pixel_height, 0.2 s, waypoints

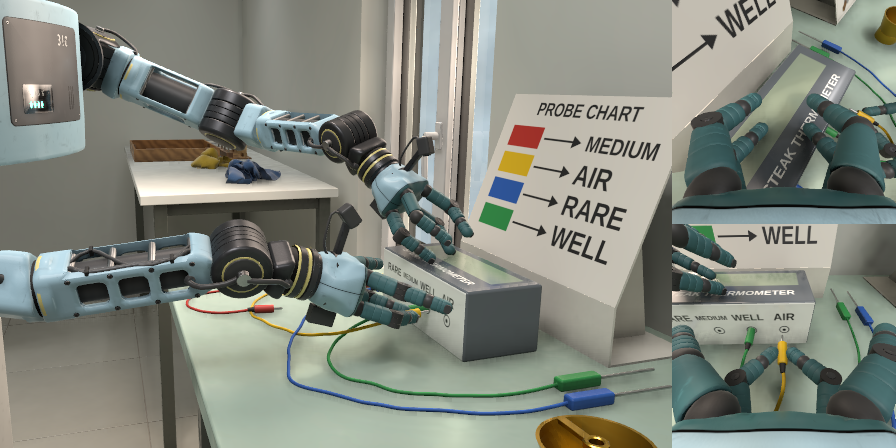R 94 253 763, 89 31 32, 34 0 -94, 112, tips 19 -92 115, 19 92 115, -19 10 129, -19 -14 131. L 157 209 889, 63 62 -48, -60 0 -80, 46, tips 19 31 131, 19 -31 131, -19 -27 130, -19 31 131. Base. Camera 326, 0 20 98, 100 -1 0

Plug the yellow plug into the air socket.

R419309060500500500500i500500500m500492497r500512495 L446247107501500500501t500500500i500500500m500502500r500493499 B500500500
